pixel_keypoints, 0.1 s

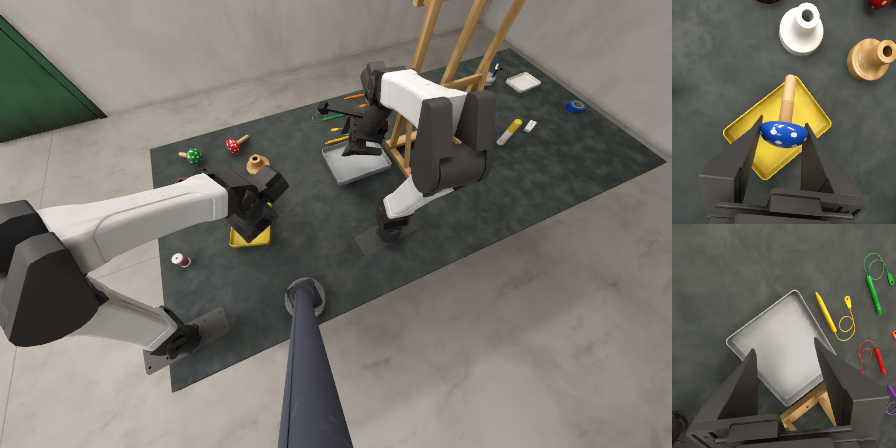R 25 -251 693, -23 19 95, 1 -98 20, 75. L -266 -47 623, -33 10 94, 68 -67 31, 53. Camera 624, 0 -44 -90

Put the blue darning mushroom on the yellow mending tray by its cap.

L405468516416469510396488513
